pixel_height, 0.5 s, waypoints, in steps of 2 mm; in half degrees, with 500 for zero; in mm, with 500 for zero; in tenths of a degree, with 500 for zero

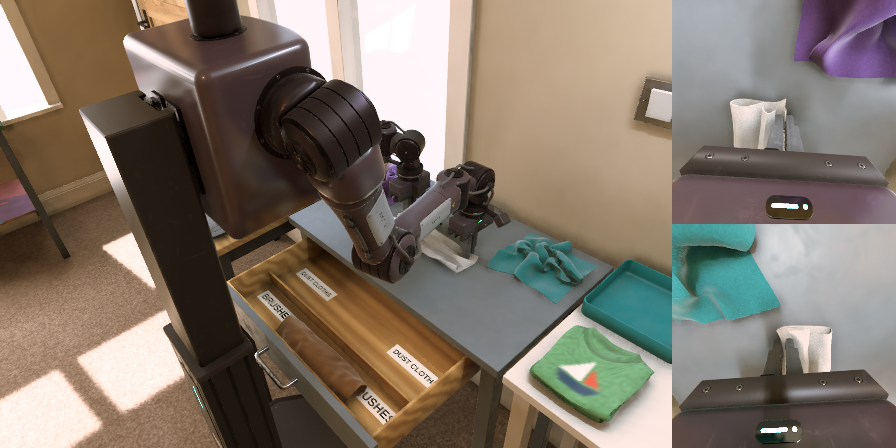R 247 797 921, -2 100 -2, -79 -3 -62, 5. L 125 798 1102, -2 100 -3, 79 3 61, 3. Base. Camera 1613, -6 59 80, 100 10 0

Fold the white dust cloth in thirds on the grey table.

R467246417500500500501 L407208418500500500501 B500500500
